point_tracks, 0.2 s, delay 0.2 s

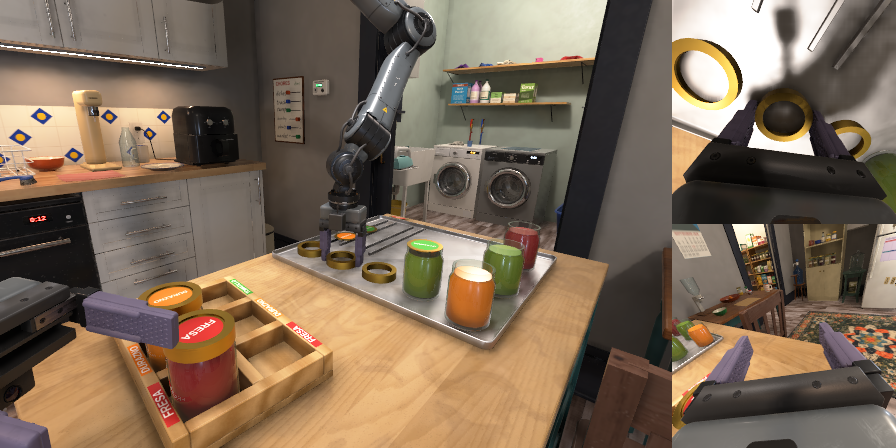R -144 96 218, 98 16 -14, -18 29 -94, 94. L 15 77 797, -1 95 30, 93 13 -36, 72. Base. Camera 330, 1 -95 -30
0: (-50.0, 335.2, 0.234)
1: (164.4, 323.5, 0.271)
2: (10.8, 458.6, 0.165)
10: (342.4, 205.8, 0.761)
11: (360.3, 259.4, 0.780)
12: (323.0, 253.0, 0.813)
base: (0.000, 0.000, 0.000)

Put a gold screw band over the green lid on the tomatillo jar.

0: (-49.5, 335.0, 0.234)
1: (164.9, 323.3, 0.271)
2: (11.6, 458.3, 0.165)
10: (350.4, 186.5, 0.733)
11: (366.7, 241.4, 0.759)
12: (331.6, 237.8, 0.778)
